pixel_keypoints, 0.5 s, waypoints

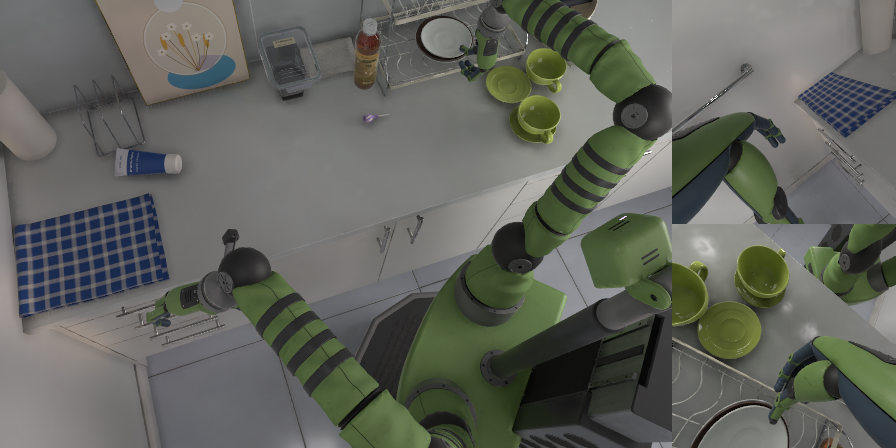R 330 -430 1349, -28 -20 94, 16 95 26, 21, tips 15 23 147, 23 59 143, 7 59 144. L -247 163 982, -2 39 92, 99 -15 8, 118, tips 15 27 141, 23 -110 144, 6 -110 144. Camera 1177, 2 -39 -92

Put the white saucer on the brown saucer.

R673255442643245445645278448t500492500i500508501m500508500 L352603500
